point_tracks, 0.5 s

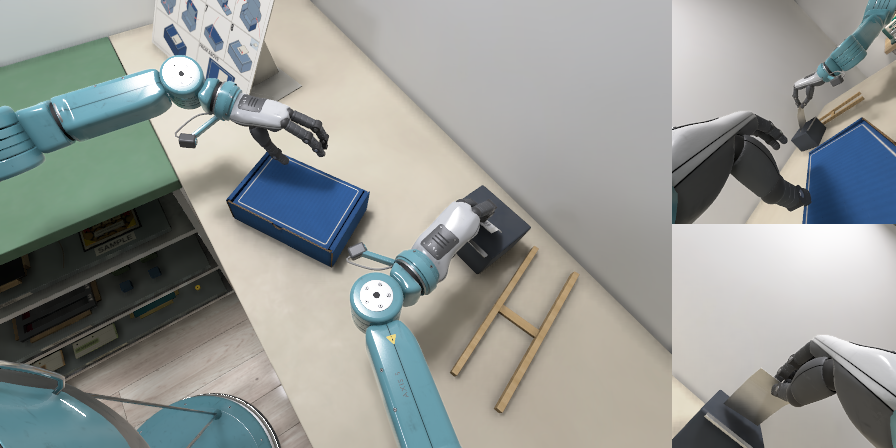R 214 -10 572, 64 -15 76, 46 -72 -53, 0, tips 15 42 124, 21 53 125, 4 55 125. L -64 -128 665, 54 54 65, -81 12 58, 73, tips 15 -3 124, 21 -90 126, 4 -91 125. Base. Camera 644, 2 -51 -86
0: (439.5, 229.4, 0.481)
1: (467.5, 221.2, 0.577)
2: (475.9, 212.0, 0.567)
3: (0.015, 0.042, 0.124)
4: (0.021, 0.053, 0.125)
5: (0.004, 0.055, 0.125)
10: (255.0, 103.2, 0.587)
11: (281.5, 158.3, 0.691)
12: (320.1, 146.6, 0.638)
13: (0.015, -0.003, 0.124)
14: (0.021, -0.090, 0.126)
15: (0.004, -0.091, 0.125)
base: (0.000, 0.000, 0.000)

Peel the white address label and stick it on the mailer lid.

0: (374.8, 216.4, 0.474)
1: (407.1, 202.8, 0.574)
2: (413.7, 192.7, 0.564)
3: (0.016, 0.047, 0.122)
4: (0.021, 0.048, 0.123)
5: (0.004, 0.054, 0.124)
10: (255.0, 103.3, 0.587)
11: (281.5, 158.4, 0.691)
12: (320.0, 146.7, 0.638)
13: (0.014, -0.003, 0.125)
